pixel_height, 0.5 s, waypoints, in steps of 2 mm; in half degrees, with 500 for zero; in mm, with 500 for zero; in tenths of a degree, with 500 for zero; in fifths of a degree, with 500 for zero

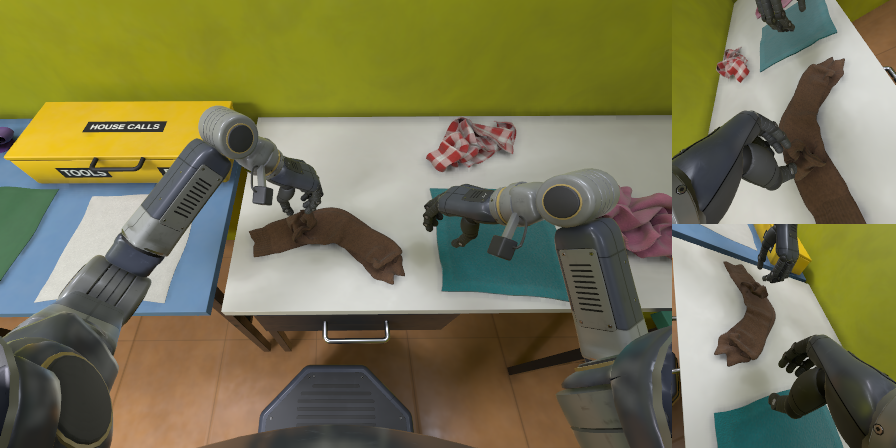R 211 516 300, 0 100 0, -71 0 70, 40, tips 15 19 125, 21 75 125, 4 74 125, -13 75 122, -28 77 109. L -79 538 372, -14 99 -4, -93 -15 -33, 22, tips 15 -28 124, 21 -65 125, 4 -66 125, -13 -65 121, -28 -68 109. Base. Head 0 58. Camera 1404, 0 85 53, 100 0 0

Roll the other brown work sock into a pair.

R443232444t500500500i500500500m500501500r500500500l500500500 L271216431507500480501t500501500i500500500m500500500r500500500l500500500 B500500500 E500500
